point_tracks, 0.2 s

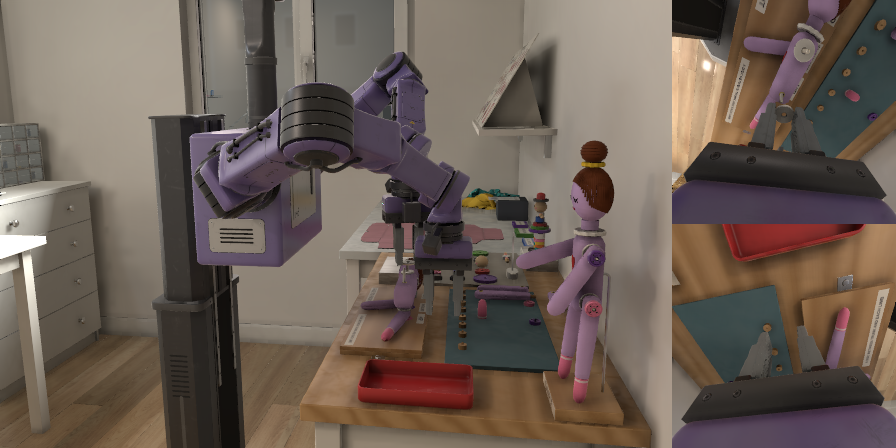R 188 145 1099, 3 98 20, -98 -1 20, 37. L 141 66 1224, 2 98 18, 100 -4 6, 25. Base. Camera 438, -2 -98 -19
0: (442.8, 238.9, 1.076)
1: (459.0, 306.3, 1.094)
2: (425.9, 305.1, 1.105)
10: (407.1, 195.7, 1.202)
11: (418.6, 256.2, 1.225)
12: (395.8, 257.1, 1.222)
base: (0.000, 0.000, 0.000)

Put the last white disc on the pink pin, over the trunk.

0: (442.8, 238.9, 1.076)
1: (459.0, 306.3, 1.094)
2: (425.9, 305.0, 1.105)
10: (404.9, 196.4, 1.208)
11: (410.1, 256.8, 1.231)
12: (400.0, 257.2, 1.229)
